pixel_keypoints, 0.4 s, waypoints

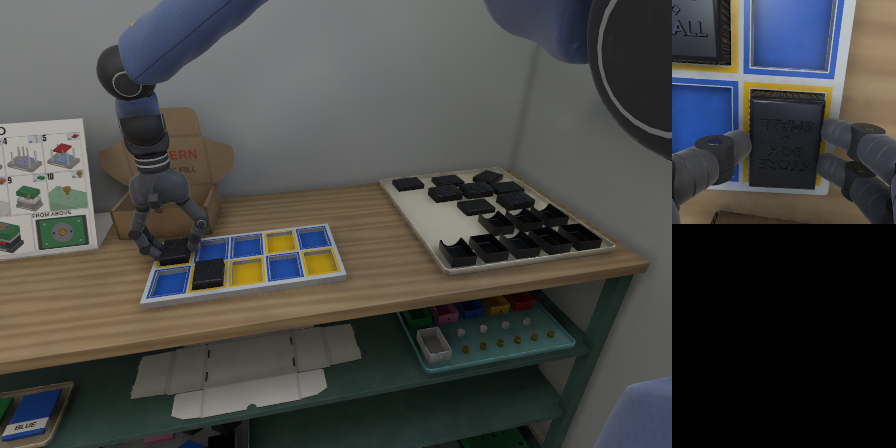R -347 45 867, 2 87 50, -98 12 -16, 51, tips 0 -36 176, 15 37 178, -15 37 178. Base. Camera 498, -2 -87 -49

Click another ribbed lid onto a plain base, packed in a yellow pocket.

R326455500358527500321533499t500497500i500502500m500502500 B500500500
